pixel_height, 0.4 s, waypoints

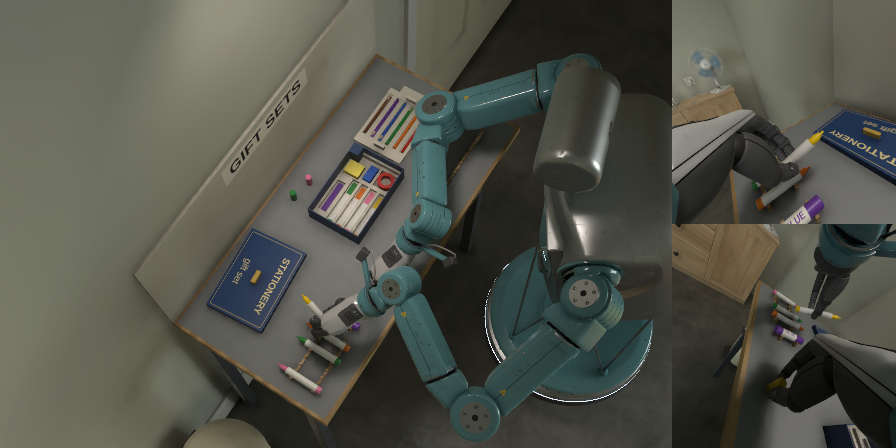R -2 1772 647, 0 100 0, -88 0 -47, 2, tips 15 34 124, 16 58 125, 7 44 65. L -142 1712 551, -40 88 27, 70 11 71, 10, tips 16 -34 124, 23 -59 125, 7 -59 125. Base. Camera 1799, -6 91 41, 100 7 0

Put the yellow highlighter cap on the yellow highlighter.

R380267090495501497498t501514495i502486495m500501498 L334282078545527528490t500486496i499508497m499507497 B500500500
